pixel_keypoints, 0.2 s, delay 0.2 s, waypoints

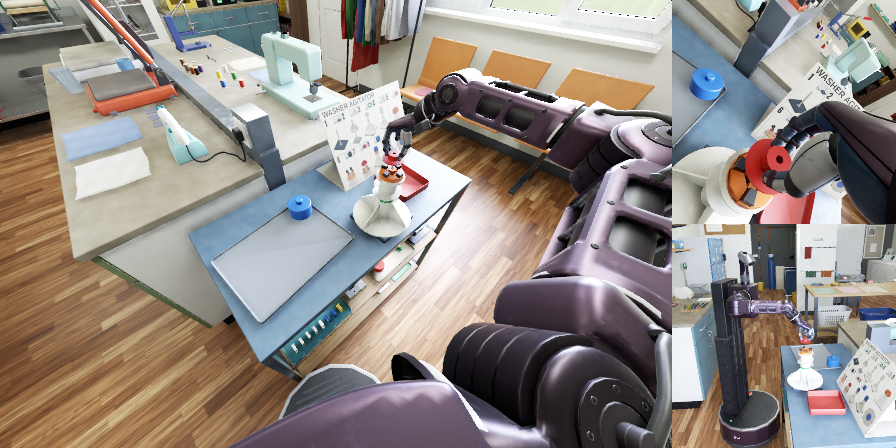R 153 -186 590, -1 62 78, -64 -60 48, 22, tips 13 20 104, 21 54 106, 5 55 105, -9 35 47, -18 35 42. Base. Head -22 51. Camera 1421, 0 -62 -78

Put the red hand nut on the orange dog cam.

R568336540562406540554398528t502519495i498489497m500492497r500501499l501499501 B500499500
